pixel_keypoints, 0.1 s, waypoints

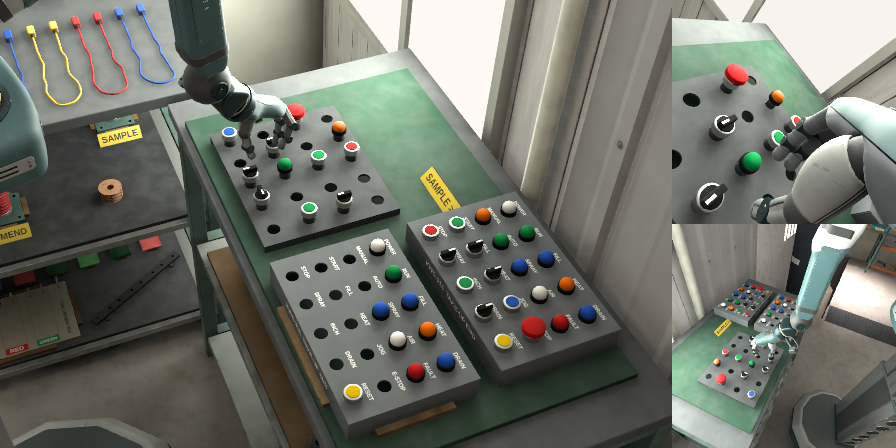R -126 -140 1711, -2 69 72, 79 -43 44, 41, tips 15 19 125, 22 74 126, 4 75 126. Camera 1276, 2 -69 -72

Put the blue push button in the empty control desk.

R411276521400366518428342521t500500500i500500500m500500500
